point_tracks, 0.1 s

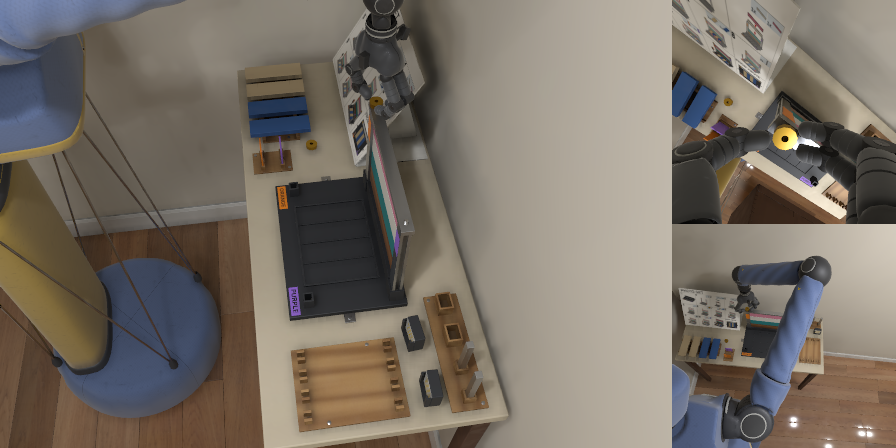R 85 -258 1314, 0 58 81, 68 60 -43, 30, tips 0 -27 159, 15 26 160, -15 26 160. Base. Camera 2066, 0 -58 -81
0: (377.9, 57.1, 1.216)
1: (366.4, 96.2, 1.324)
2: (383.0, 108.4, 1.303)
3: (0.000, -0.027, 0.159)
4: (0.015, 0.026, 0.160)
5: (-0.015, 0.026, 0.160)
base: (0.000, 0.000, 0.000)

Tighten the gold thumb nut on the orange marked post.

0: (378.2, 56.8, 1.215)
1: (363.8, 98.6, 1.319)
2: (385.9, 105.3, 1.307)
